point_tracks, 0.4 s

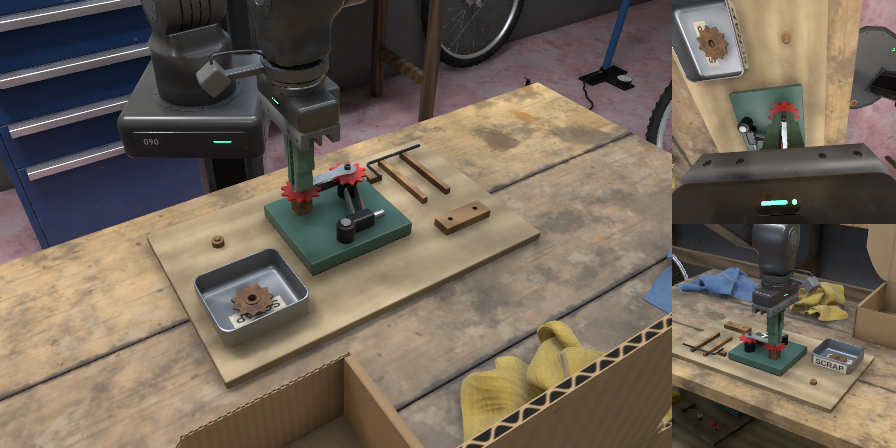R -42 -56 694, 0 76 65, -49 -57 67, 7. Camera 491, 0 -76 -65
0: (294.8, 82.8, 0.616)
1: (304.6, 181.6, 0.685)
2: (294.4, 169.8, 0.703)

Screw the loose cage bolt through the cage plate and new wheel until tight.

0: (294.6, 82.7, 0.616)
1: (295.2, 180.1, 0.687)
2: (303.4, 171.2, 0.701)
